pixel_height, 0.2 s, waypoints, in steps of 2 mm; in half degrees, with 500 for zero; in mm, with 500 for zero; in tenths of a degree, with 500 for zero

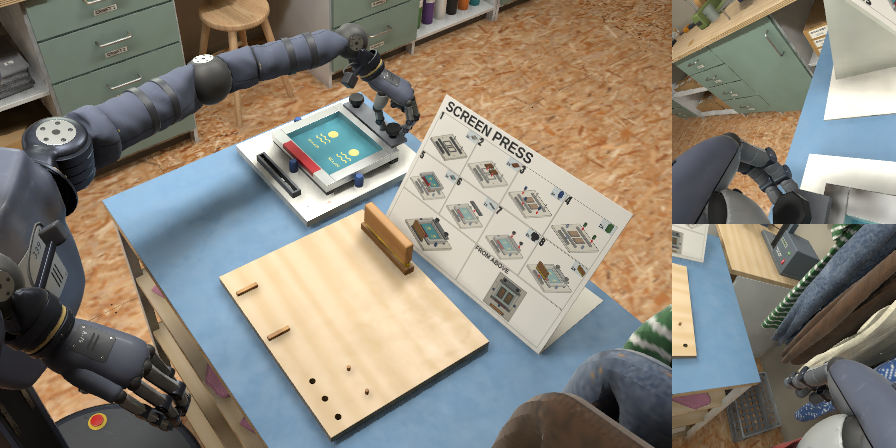R -236 734 425, 0 100 0, 99 0 -15, 96, tips 15 -12 123, 21 106 124, 4 106 125, -13 107 122, -28 104 102. L 132 986 1240, 0 100 0, -98 0 22, 29, tips 16 -24 124, 24 -68 125, 6 -68 125, -10 -42 57, -22 -41 52. Base. Camera 1933, 0 72 69, 100 0 0

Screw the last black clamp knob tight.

R133392600t500500500 L393126474500495500498t500501500i500499500m500499500r500500500l500500501 B500500500
